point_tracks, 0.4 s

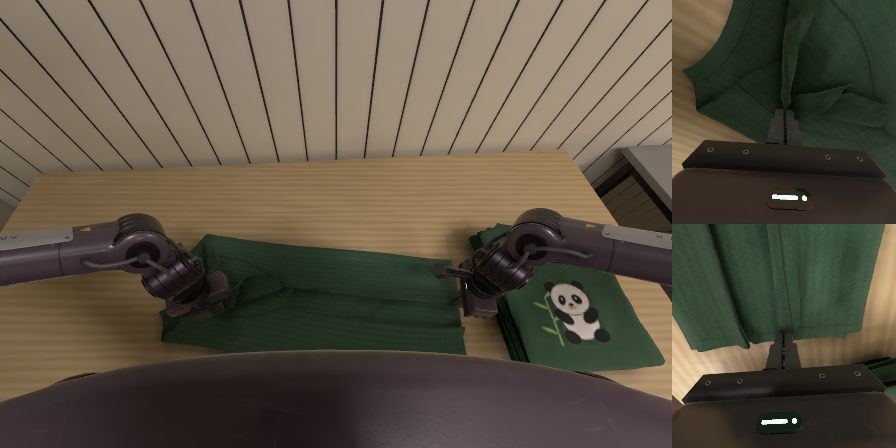R 286 180 657, 0 52 85, 11 -85 52, 2. L -271 192 643, 1 53 85, 91 -36 21, 2. Base. Head 0 58. Camera 686, 0 -53 -85
0: (480.7, 282.8, 0.555)
1: (458.6, 305.0, 0.651)
2: (457.5, 295.8, 0.663)
10: (193.5, 290.1, 0.541)
11: (221.1, 305.1, 0.646)
12: (211.5, 309.2, 0.641)
base: (0.000, 0.000, 0.000)
head: (-0.003, 1.012)

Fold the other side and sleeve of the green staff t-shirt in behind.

0: (480.8, 282.7, 0.554)
1: (458.6, 304.9, 0.651)
2: (457.6, 295.8, 0.662)
10: (192.7, 290.7, 0.542)
11: (220.7, 305.5, 0.647)
12: (210.3, 309.9, 0.642)
head: (-0.005, 1.011)
